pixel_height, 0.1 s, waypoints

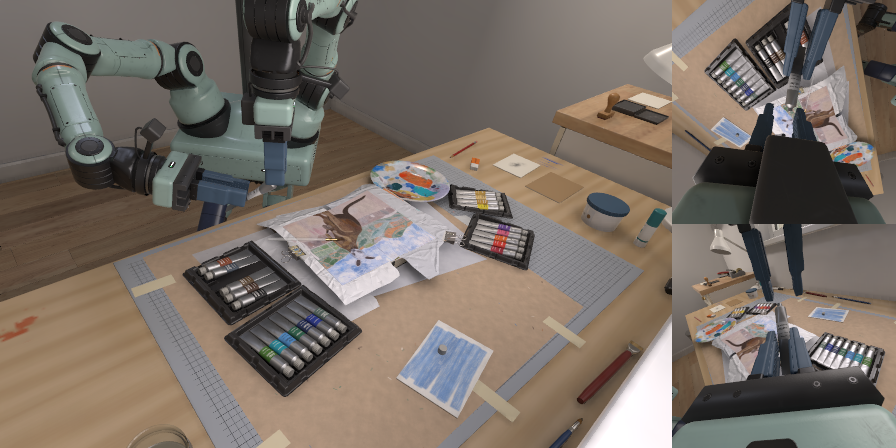R -119 384 593, 99 16 1, 1 0 -100, 18. L -60 333 585, 2 100 0, -2 0 100, 30. Camera 561, 6 59 81, 100 -10 0

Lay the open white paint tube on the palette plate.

R239191178500500499497 L263173215499495500500
